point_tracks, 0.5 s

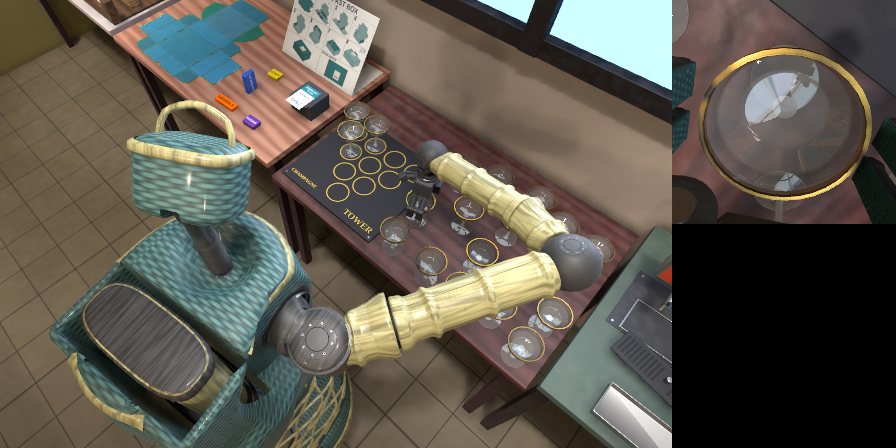R 276 -69 1423, 3 53 85, 45 -76 46, 112. Base. Camera 1279, -3 -53 -85
0: (425.3, 179.2, 1.321)
1: (412.4, 217.3, 1.392)
2: (427.1, 187.2, 1.454)
base: (0.000, 0.000, 0.000)

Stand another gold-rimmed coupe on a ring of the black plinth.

0: (425.2, 179.3, 1.322)
1: (414.0, 213.6, 1.400)
2: (425.2, 190.6, 1.447)
